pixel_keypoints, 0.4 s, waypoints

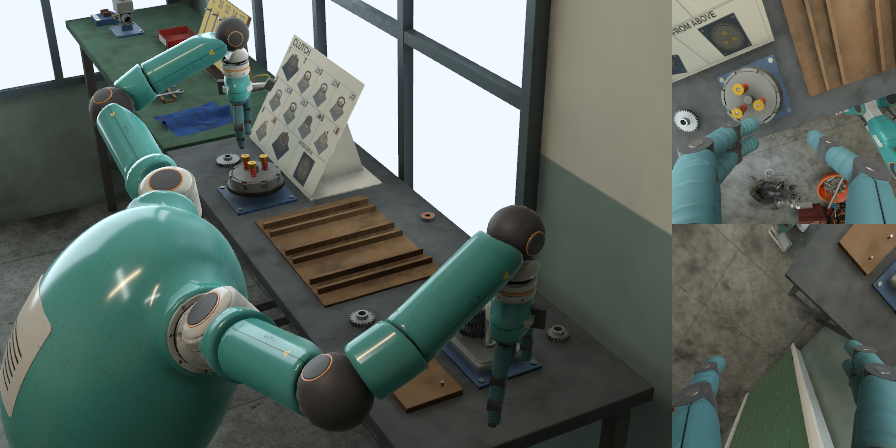R 234 215 1335, 4 87 50, 37 -47 80, 126, tips 0 -75 146, 12 74 147, -12 74 147. L -210 -199 2185, 4 87 49, 3 49 -87, 52, tips 0 34 145, 12 -35 147, -12 -35 147. Base. Camera 1070, -4 -87 -49

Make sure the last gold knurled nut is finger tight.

R673625500 L398287492402372493404355491t500500500i500501500m500503500
